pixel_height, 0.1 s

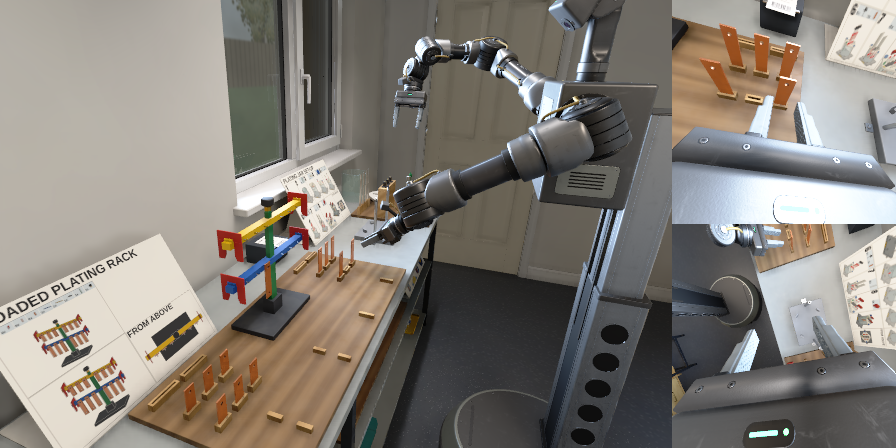R 268 178 1531, -17 92 -34, -90 -1 43, 76. L 111 537 1246, -76 58 31, 37 0 93, 31. Base. Camera 654, 0 36 93, 100 -1 0

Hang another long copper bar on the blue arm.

L360243104500500501510 B500500500
